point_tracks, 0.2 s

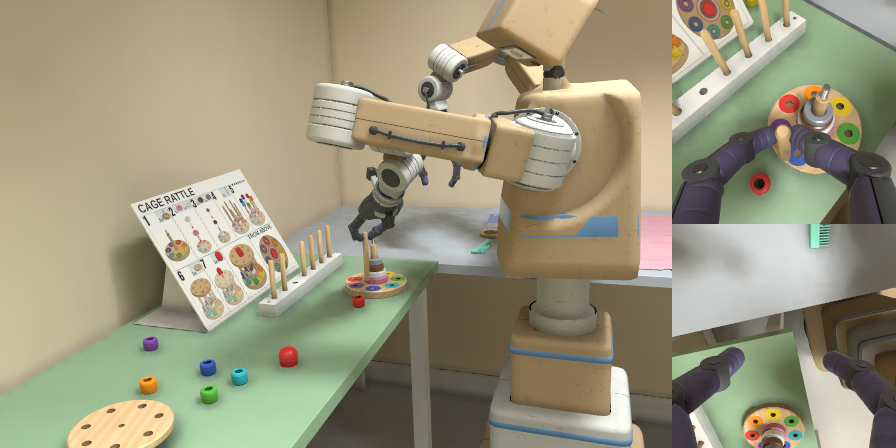R 266 -112 1583, 7 97 24, 79 10 -61, 60, tips 0 -38 146, 0 38 146. L 66 25 1319, -23 55 81, 92 -14 36, 6, tips 0 11 146, 0 -12 146. Base. Camera 495, -7 -97 -24
0: (435.9, 133.7, 1.554)
1: (424.0, 179.2, 1.608)
2: (451.2, 180.8, 1.559)
3: (0.000, -0.038, 0.146)
4: (0.000, 0.038, 0.146)
10: (381.3, 203.0, 1.223)
11: (370.7, 233.7, 1.324)
12: (359.7, 235.5, 1.315)
13: (0.000, 0.011, 0.146)
14: (0.000, -0.012, 0.146)
base: (0.000, 0.000, 0.000)

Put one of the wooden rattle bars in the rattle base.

0: (436.1, 133.8, 1.555)
1: (424.0, 179.2, 1.608)
2: (451.4, 180.8, 1.560)
3: (0.000, -0.039, 0.146)
10: (404.2, 205.5, 1.240)
11: (391.0, 236.1, 1.340)
12: (382.9, 237.5, 1.333)
13: (0.000, 0.001, 0.141)
14: (0.000, 0.004, 0.139)
